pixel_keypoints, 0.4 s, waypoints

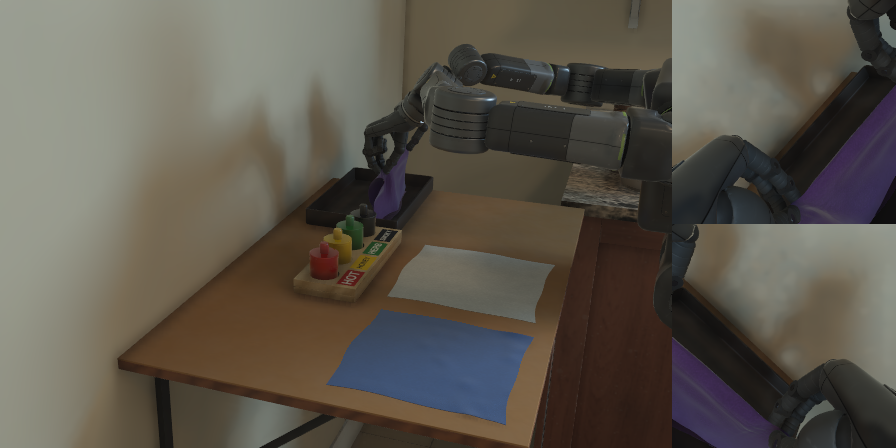R 161 -178 1871, -10 92 39, -97 -17 15, 0, tips 15 42 122, 23 56 125, 6 56 124, -10 43 56, -22 42 51. L 99 -116 1707, -9 92 39, 81 29 -50, 0, tips 17 -42 123, 24 -56 126, 5 -55 124, -10 -43 56, -22 -42 51. Base. Camera 1531, 1 -93 -36

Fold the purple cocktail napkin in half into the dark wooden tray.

R582304498580382497571380498t502514494i498491497m499493497r500500500l500500500 L558331497557418497549414497t501484493i497512495m500507497r500500500l501501501 B500500500
